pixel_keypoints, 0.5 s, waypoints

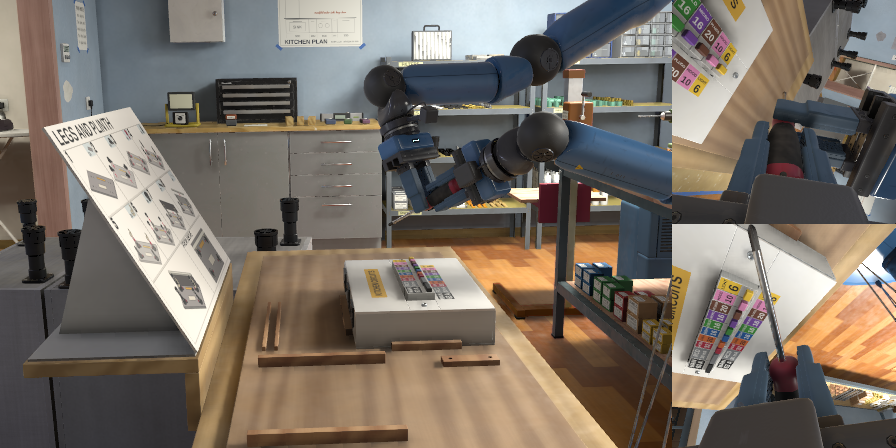R 158 -36 1320, 32 94 -14, 73 -15 66, 24. L 178 -48 1294, -59 37 72, -35 -92 19, 27. Base. Camera 414, -1 -98 -20

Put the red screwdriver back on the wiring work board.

R566372500585468506592466494 L654412501595429502610483499 B500500500
